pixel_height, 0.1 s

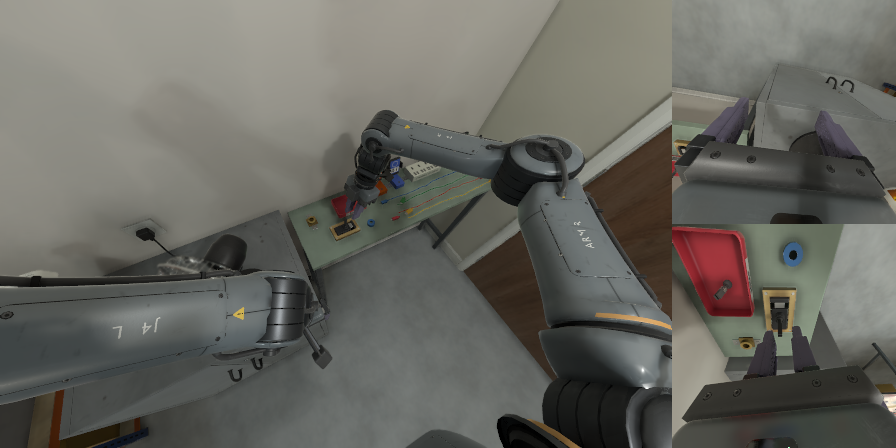R 54 604 414, -21 96 -16, 61 1 -79, 24. L -76 576 74, 0 100 0, -90 0 -44, 94. Camera 712, 0 85 52, 100 0 0

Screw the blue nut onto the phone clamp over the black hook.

R365210094509488489516 L303323136
